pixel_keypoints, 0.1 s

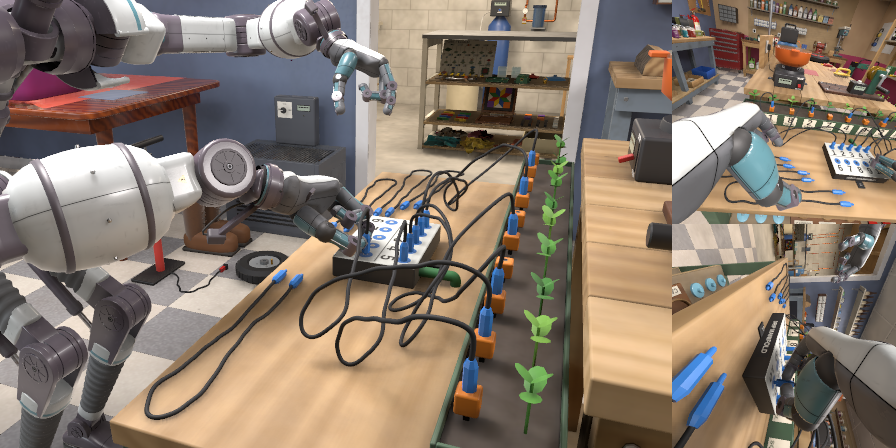R 51 29 893, 79 61 -4, 38 -45 81, 0, tips 23 45 133, 28 71 136, 9 56 79. L 58 -241 1203, -6 95 -32, -100 -3 9, 50, tips 21 -9 153, 21 -106 154, 8 -54 93. Base. Camera 409, 0 -93 -37

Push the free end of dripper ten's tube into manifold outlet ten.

R471467501530543506535533505t507528483i506472479m500500500 L530250500512324500543325500t501500500i500500500m500500500 B500500500
